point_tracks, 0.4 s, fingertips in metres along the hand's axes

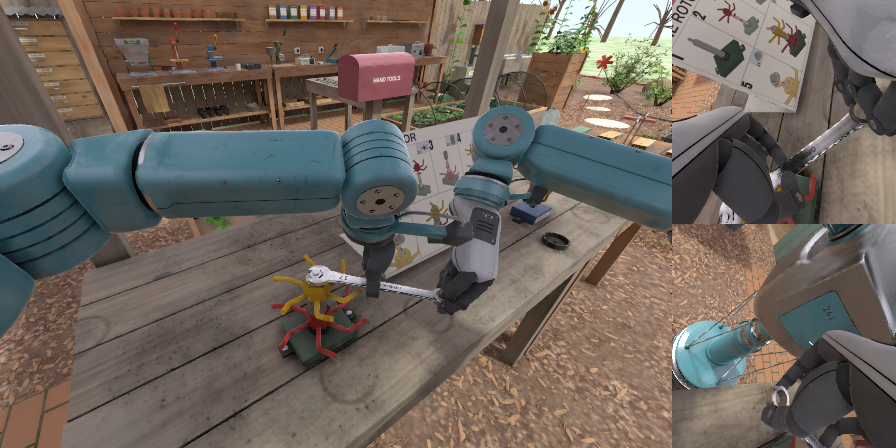R 153 103 398, -25 76 60, -24 55 -80, 10, tips 15 29 124, 15 63 125, 7 44 63. L 54 96 423, -6 93 37, -16 36 -92, 4, tips 18 -33 107, 18 -59 108, 6 -45 63. Base. Head -4 35. Camera 460, 0 -82 -57
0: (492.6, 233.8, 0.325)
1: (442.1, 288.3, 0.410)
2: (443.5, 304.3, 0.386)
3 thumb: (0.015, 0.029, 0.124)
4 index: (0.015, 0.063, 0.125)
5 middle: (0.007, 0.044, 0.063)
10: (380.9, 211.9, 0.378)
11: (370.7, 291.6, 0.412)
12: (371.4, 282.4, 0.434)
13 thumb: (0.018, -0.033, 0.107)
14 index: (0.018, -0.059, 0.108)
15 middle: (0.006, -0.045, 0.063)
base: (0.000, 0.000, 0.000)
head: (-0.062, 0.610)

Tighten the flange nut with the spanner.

0: (491.8, 233.7, 0.326)
1: (441.7, 290.7, 0.406)
2: (442.6, 301.4, 0.390)
3 thumb: (0.016, 0.042, 0.121)
4 index: (0.017, 0.048, 0.121)
5 middle: (0.007, 0.045, 0.063)
10: (379.8, 211.6, 0.378)
11: (369.7, 292.0, 0.410)
12: (370.5, 281.3, 0.436)
13 thumb: (0.018, -0.029, 0.107)
14 index: (0.018, -0.062, 0.108)
